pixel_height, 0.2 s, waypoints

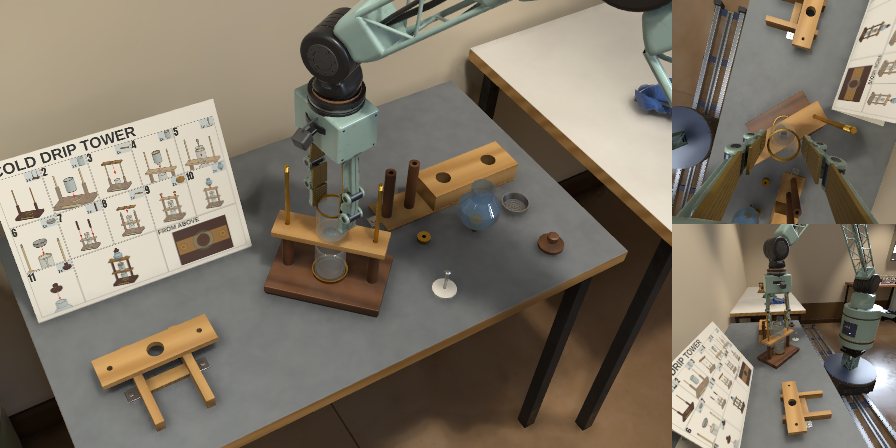R 26 1074 1024, 0 100 0, -61 0 79, 69. Base. Camera 1275, 2 74 67, 100 -3 0

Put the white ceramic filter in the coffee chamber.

R331204204 B500500500
